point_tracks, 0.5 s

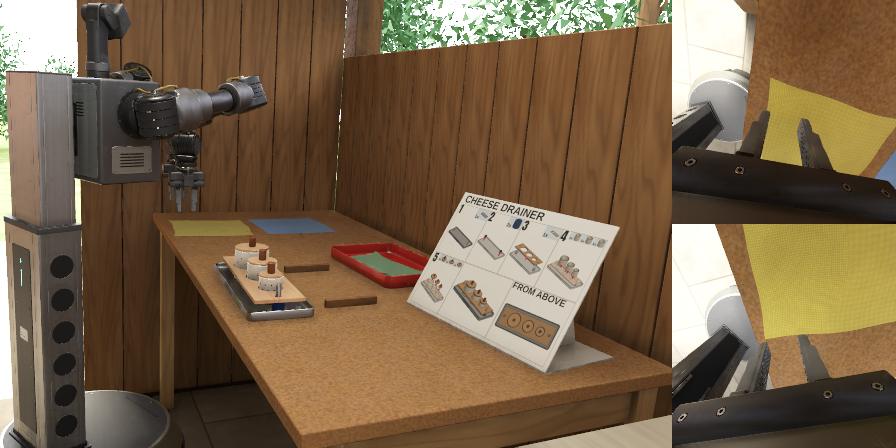R -493 -54 2017, -5 98 20, 92 -3 40, 36. L -567 -97 2204, -5 98 19, 92 -3 40, 36. Base. Camera 458, 6 -98 -19
0: (185.4, 170.5, 1.994)
1: (176.6, 206.9, 2.006)
2: (193.8, 206.6, 2.028)
10: (177.7, 162.8, 2.181)
11: (185.4, 196.0, 2.215)
12: (169.5, 196.2, 2.193)
base: (0.000, 0.000, 0.000)

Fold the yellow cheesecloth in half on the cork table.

0: (181.1, 174.6, 1.989)
1: (172.0, 211.1, 2.001)
2: (189.3, 210.8, 2.023)
10: (174.7, 166.7, 2.185)
11: (182.2, 199.9, 2.219)
12: (166.3, 200.0, 2.197)
